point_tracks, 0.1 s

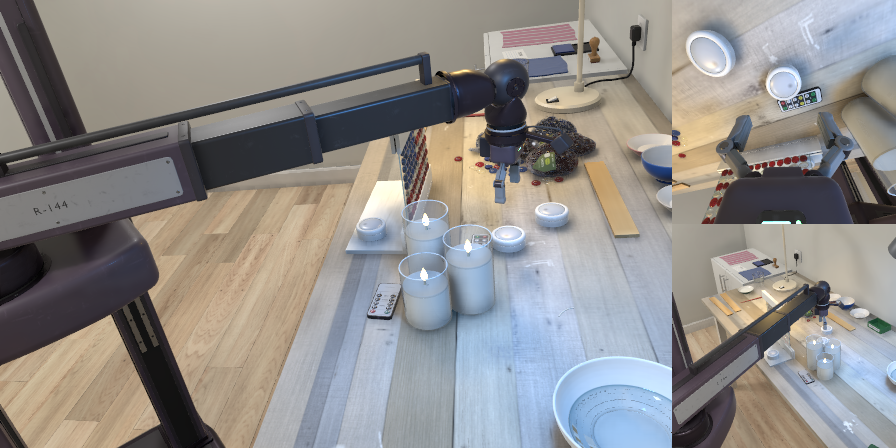R 301 -56 1009, 17 86 48, -52 49 -70, 70. Camera 600, -17 -86 -48
0: (505.2, 126.4, 0.952)
1: (514.7, 180.0, 1.040)
2: (498.7, 203.0, 0.977)

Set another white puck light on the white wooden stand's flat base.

0: (505.6, 142.2, 0.965)
1: (515.0, 193.7, 1.054)
2: (499.3, 217.3, 0.991)
